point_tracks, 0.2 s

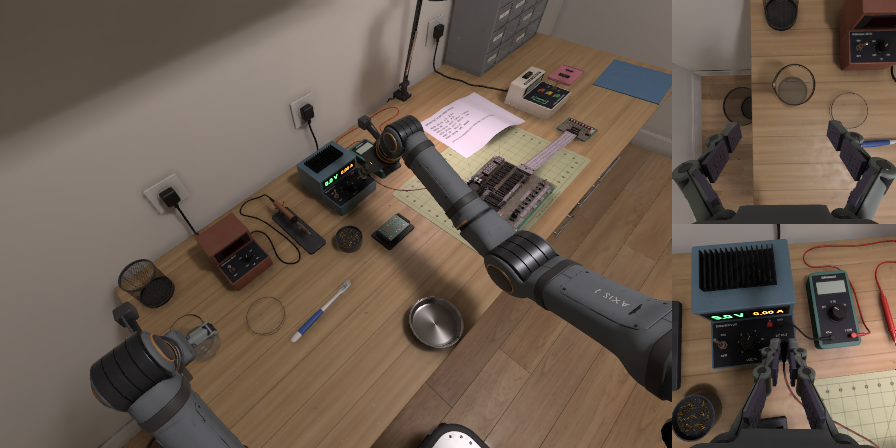R 83 -144 899, -24 15 96, 81 -51 28, 10. L -272 232 589, -20 30 93, 73 -59 35, 106. Camera 730, -9 -59 -80
0: (382.5, 153.4, 0.784)
1: (361.6, 171.8, 0.895)
2: (370.3, 166.6, 0.904)
10: (160.9, 360.7, 0.477)
11: (211.0, 330.0, 0.611)
12: (147.1, 382.0, 0.567)

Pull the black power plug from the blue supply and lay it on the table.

0: (377.1, 156.5, 0.783)
1: (362.2, 171.1, 0.900)
2: (368.9, 168.6, 0.903)
10: (161.2, 360.1, 0.479)
11: (211.1, 329.7, 0.612)
12: (147.3, 381.6, 0.568)
